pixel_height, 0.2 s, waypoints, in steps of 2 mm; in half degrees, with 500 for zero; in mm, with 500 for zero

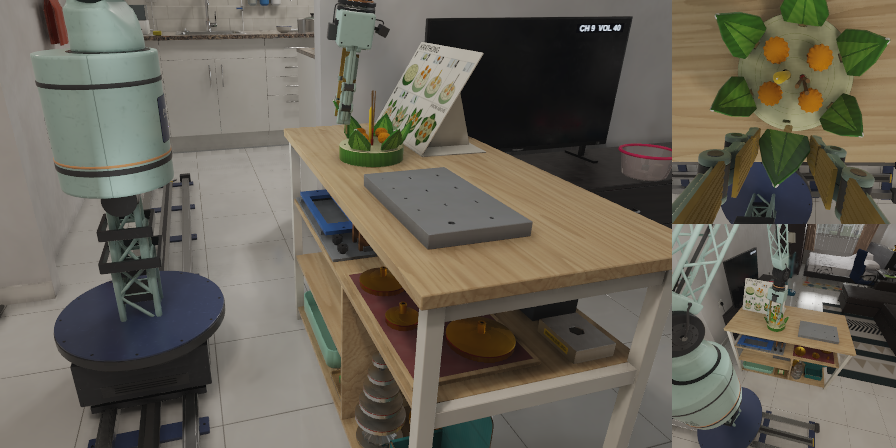R 17 250 1302, -12 99 7, 9 8 -99, 59. Camera 1119, 0 40 92, 100 0 0

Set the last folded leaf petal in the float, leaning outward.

R341115428501502501491
